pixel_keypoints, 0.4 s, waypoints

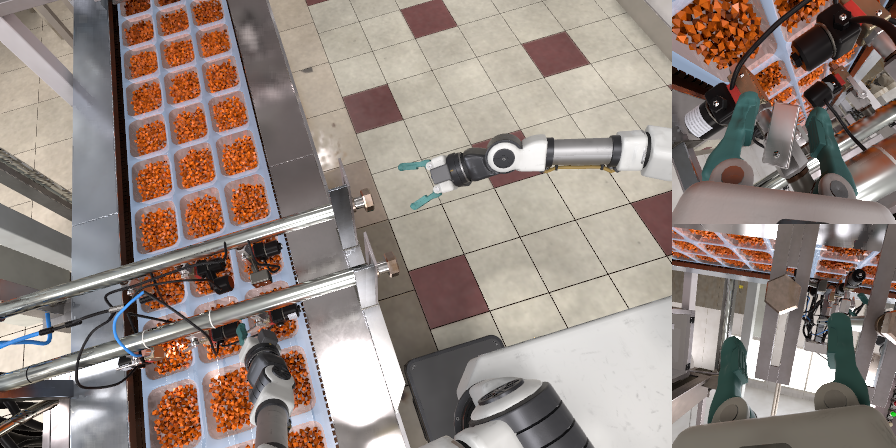R 160 -82 820, -82 27 51, 30 95 -1, 72. L -182 243 844, -37 -25 90, -82 -37 -44, 42. Camera 1888, -10 -39 -91

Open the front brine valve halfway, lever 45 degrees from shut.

R628413500 L434736433408677441435687443
